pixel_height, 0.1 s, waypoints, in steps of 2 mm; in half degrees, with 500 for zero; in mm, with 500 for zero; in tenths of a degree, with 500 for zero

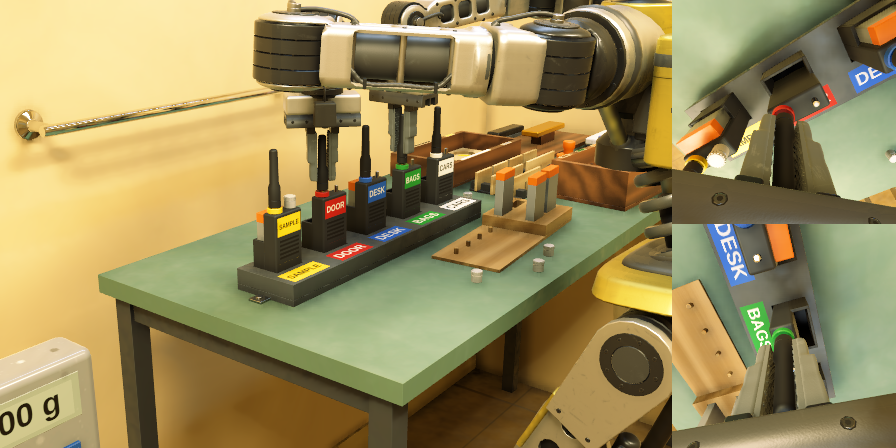R 113 314 1423, 0 100 0, -76 0 65, 17. L -21 319 1251, 0 100 0, 99 0 14, 17. Base. Camera 1276, 0 31 95, 100 0 0

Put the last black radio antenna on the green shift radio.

R401145480500500499484 L321173477500500499484 B500500500
